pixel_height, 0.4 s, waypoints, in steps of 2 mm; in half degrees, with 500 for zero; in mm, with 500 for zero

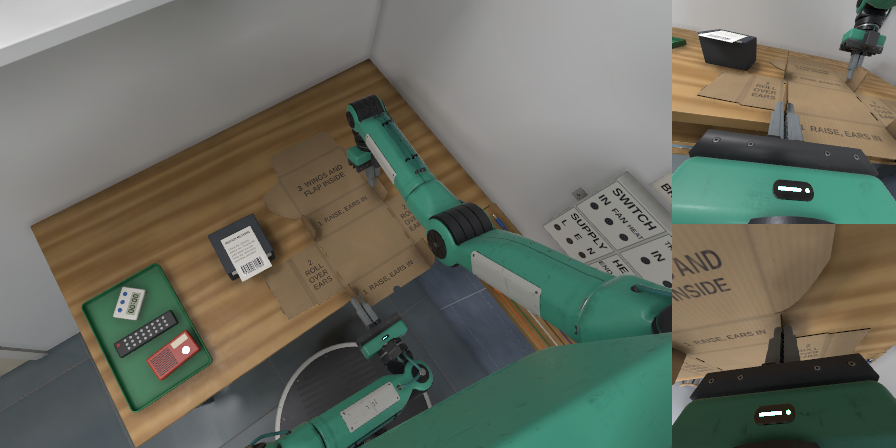R 183 956 492, 23 90 -36, 84 0 54, 3. L 132 949 164, -54 15 83, 84 0 54, 3. Camera 1839, 8 93 35, 100 -8 0

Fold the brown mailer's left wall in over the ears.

R374179444508500506497 L355298448487500492498
